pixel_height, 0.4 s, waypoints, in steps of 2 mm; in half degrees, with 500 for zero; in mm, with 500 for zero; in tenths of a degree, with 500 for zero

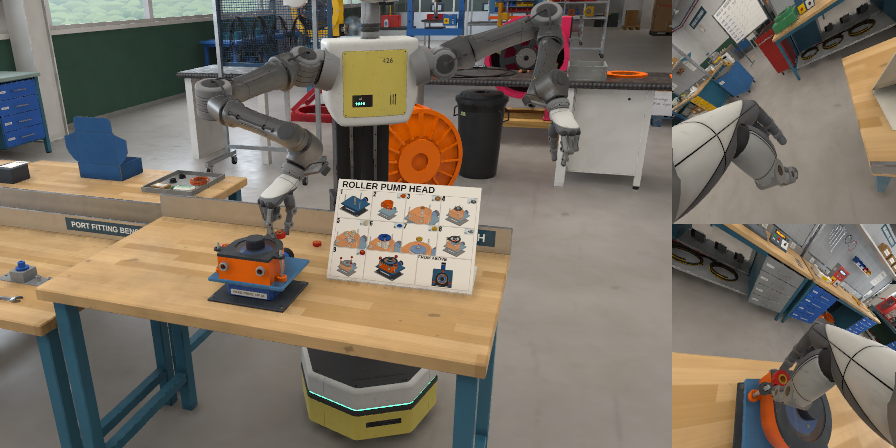R -159 578 1470, 0 100 0, -77 0 -64, 13, tips 15 30 134, 16 69 135, 7 48 68, -11 46 60. L 657 478 1770, -1 100 0, -18 0 98, 24, tips 14 -23 134, 16 -79 135, 7 -47 80, -11 -44 72. Base. Camera 1638, -1 35 93, 100 2 0

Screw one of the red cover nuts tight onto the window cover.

R279235525501500501487t500512497i502488496m500499501r500500500 L558158580500500500499t500500501i500500499m500500501r500500500 B500500500
